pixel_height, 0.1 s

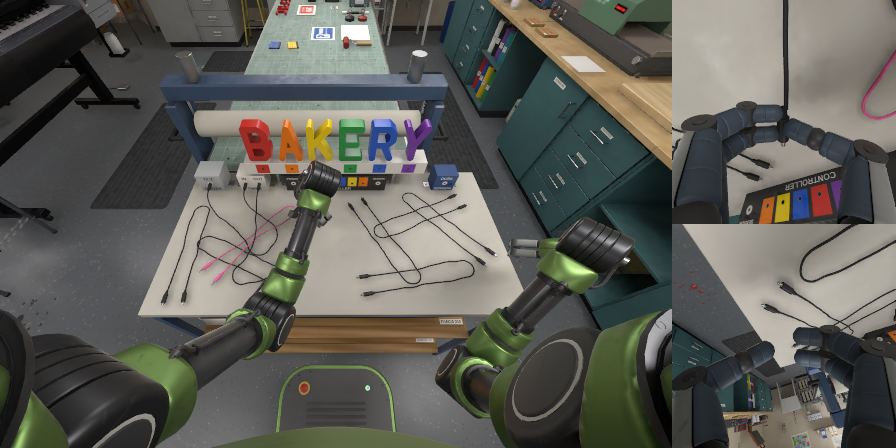R 480 585 320, -12 87 48, -98 -19 10, 17, tips 0 -17 129, 12 17 131, -12 16 130. L -66 667 482, 10 100 0, -76 7 64, 2, tips 0 8 125, 12 -10 130, -12 -11 131. Base. Head 0 55. Camera 720, 0 82 57, 100 0 0

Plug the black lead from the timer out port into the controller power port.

R519251136t500500499i500500500m500500500 L298206056491455493498t500484488i500516490m500518489 B500500500
